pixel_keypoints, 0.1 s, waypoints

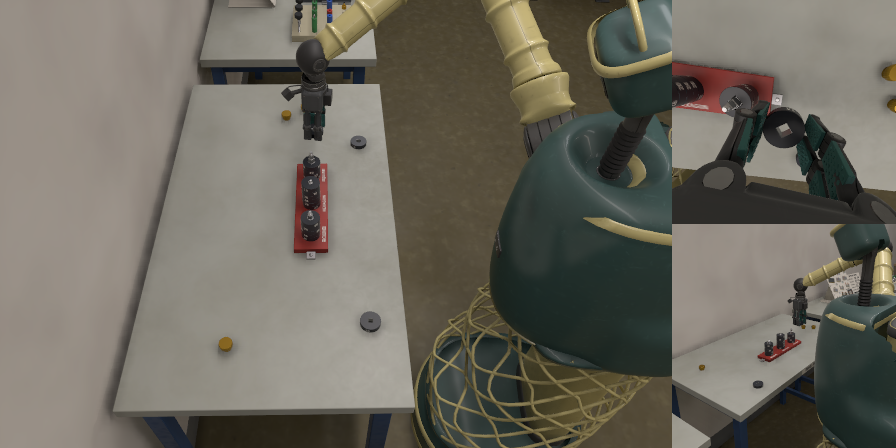R -61 -274 1551, -1 63 77, 13 -76 63, 48. Base. Camera 1153, 1 -64 -77

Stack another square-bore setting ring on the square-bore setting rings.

R472312467473375471474354468 B500500500
